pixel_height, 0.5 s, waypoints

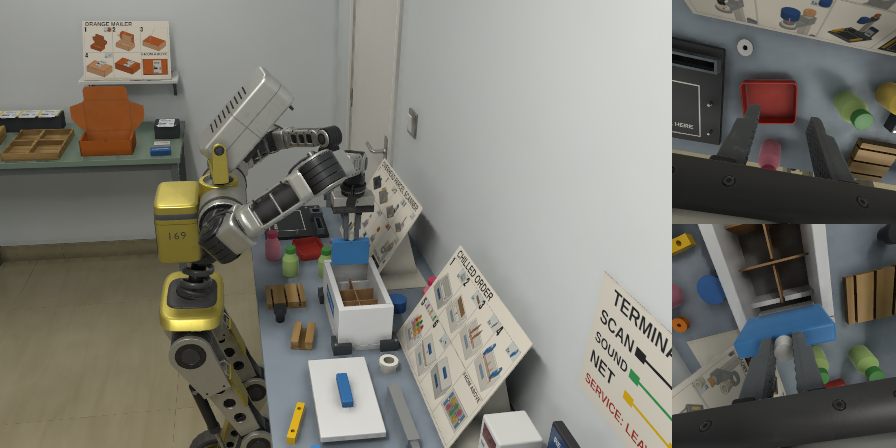R 62 797 1589, 0 100 0, -99 0 -16, 18. L -3 823 1878, 0 100 0, 15 0 -99, 47. Base. Camera 1019, 1 44 90, 100 -3 0

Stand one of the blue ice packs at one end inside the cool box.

R349252161500500500482 L327199195 B500500500
